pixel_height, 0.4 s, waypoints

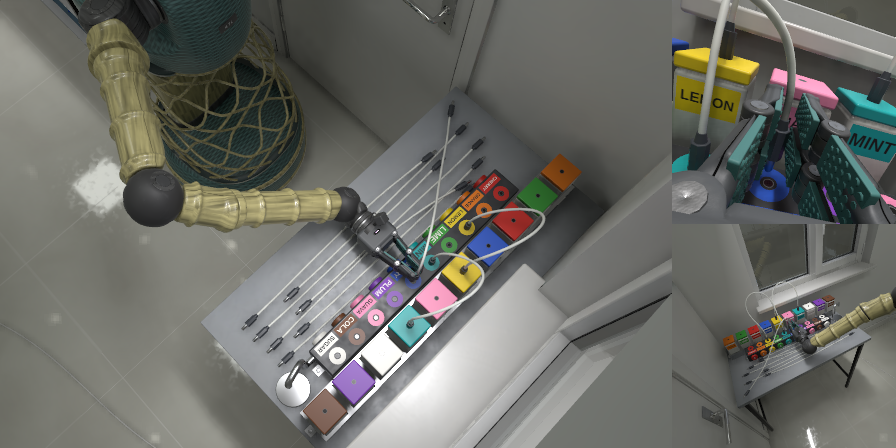R 143 1501 386, 70 -2 -71, -71 1 -70, 14. Base. Camera 1630, -2 95 32, 100 2 0

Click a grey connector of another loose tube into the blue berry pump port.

R410271111501500501486 B500500500
